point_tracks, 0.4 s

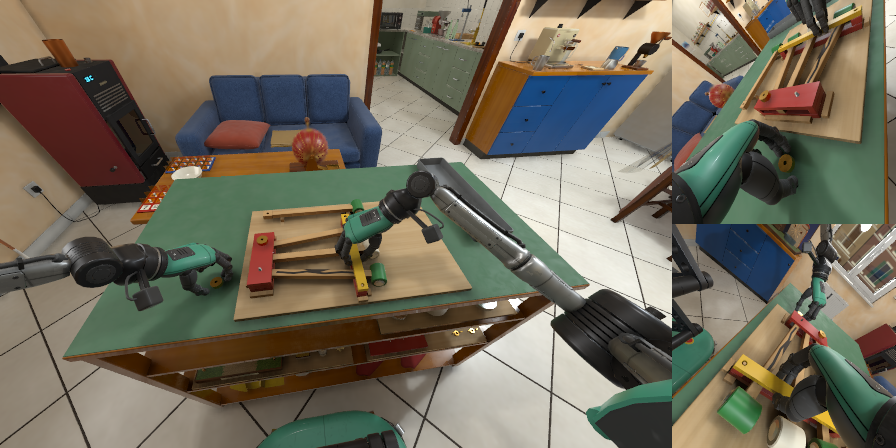R 49 81 530, -7 71 70, -99 5 -15, 18, tips 15 32 124, 23 64 125, 6 64 125, -10 43 56, -22 42 51. L -280 136 519, 1 69 72, -60 58 -55, 36, tips 14 -21 124, 24 -72 125, 6 -73 125, -10 -42 61, -22 -40 55. Base. Head -8 37. Camera 484, 2 -71 -71
0: (363.8, 220.7, 0.446)
1: (363.3, 256.5, 0.533)
2: (347.8, 257.7, 0.527)
3: (0.015, 0.032, 0.124)
4: (0.023, 0.064, 0.125)
5: (0.006, 0.064, 0.125)
6: (-0.010, 0.043, 0.056)
7: (-0.022, 0.042, 0.051)
10: (189.8, 250.1, 0.433)
11: (203.1, 290.5, 0.504)
12: (224.7, 273.1, 0.535)
13: (0.014, -0.021, 0.124)
14: (0.024, -0.072, 0.125)
15: (0.006, -0.073, 0.125)
16: (-0.010, -0.042, 0.061)
17: (-0.022, -0.040, 0.055)
base: (0.000, 0.000, 0.000)
head: (-0.142, 0.645)

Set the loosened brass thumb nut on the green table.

0: (363.8, 220.7, 0.446)
1: (360.4, 256.7, 0.532)
2: (350.9, 257.5, 0.529)
3: (0.016, 0.043, 0.121)
4: (0.023, 0.058, 0.124)
5: (0.006, 0.059, 0.124)
7: (-0.021, 0.042, 0.051)
10: (188.5, 248.8, 0.429)
11: (201.0, 290.6, 0.499)
12: (224.9, 271.4, 0.532)
13: (0.015, -0.017, 0.124)
16: (-0.010, -0.041, 0.066)
17: (-0.021, -0.039, 0.059)
